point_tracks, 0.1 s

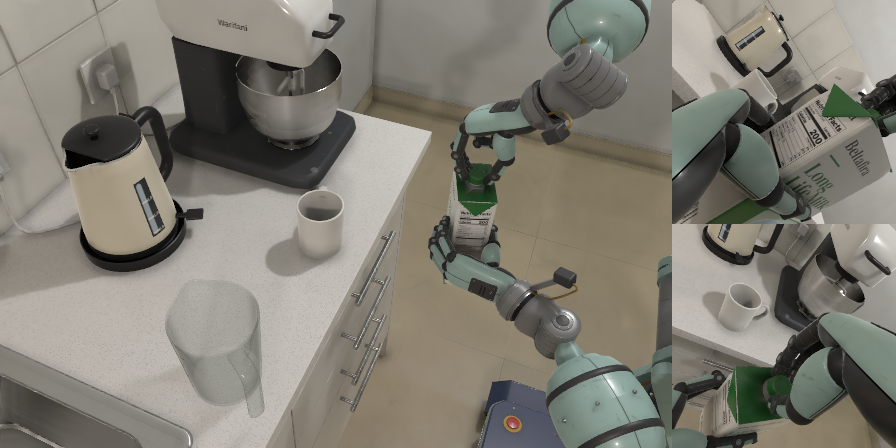R 211 -75 865, 0 70 72, -80 -43 41, 18, tips 15 29 124, 25 62 125, 6 63 125, -10 42 57. L 201 1 933, -3 -73 68, 100 -1 3, 53, tips 14 -1 126, 19 -69 126, 3 -69 126, -13 -70 122. Camera 761, 0 -70 -71
0: (492.3, 104.7, 0.779)
1: (488.2, 177.8, 0.857)
2: (465.0, 167.7, 0.873)
3: (0.015, 0.029, 0.124)
4: (0.025, 0.062, 0.125)
5: (0.006, 0.063, 0.125)
6: (-0.010, 0.042, 0.057)
10: (474.1, 283.9, 0.852)
11: (482.6, 223.6, 0.934)
12: (437.2, 224.0, 0.932)
13: (0.014, -0.001, 0.126)
14: (0.019, -0.069, 0.126)
15: (0.003, -0.069, 0.126)
16: (-0.013, -0.070, 0.122)

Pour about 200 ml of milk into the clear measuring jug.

0: (492.7, 103.6, 0.780)
1: (485.0, 173.2, 0.864)
2: (469.1, 170.9, 0.868)
3: (0.016, 0.055, 0.114)
4: (0.022, 0.049, 0.120)
5: (0.005, 0.050, 0.119)
6: (-0.010, 0.043, 0.056)
10: (474.4, 283.4, 0.851)
11: (478.3, 223.0, 0.933)
12: (442.2, 223.3, 0.931)
13: (0.020, -0.045, 0.121)
14: (0.020, -0.040, 0.115)
15: (0.005, -0.052, 0.119)
16: (-0.013, -0.067, 0.122)
